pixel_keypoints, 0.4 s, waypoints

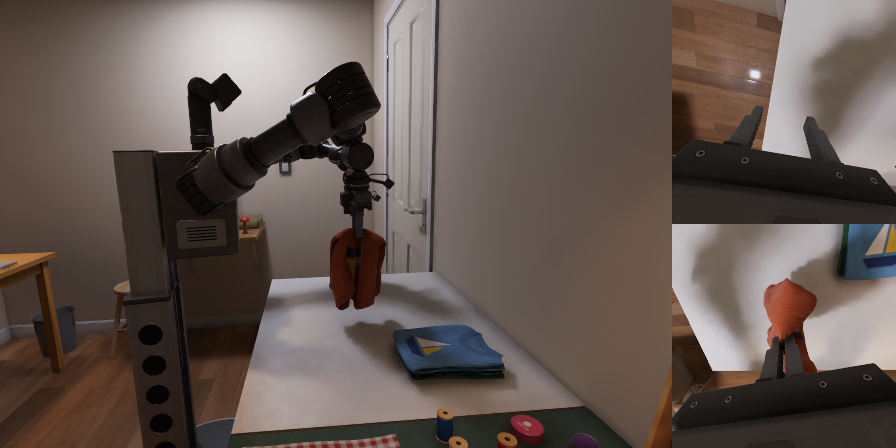R 60 22 1019, 3 96 28, 21 27 -94, 5. L 76 36 1407, 2 98 18, 6 18 -98, 58. Base. Camera 468, -2 -98 -18

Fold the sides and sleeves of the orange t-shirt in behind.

R526440480528505476531507484 L518466500 B500500500
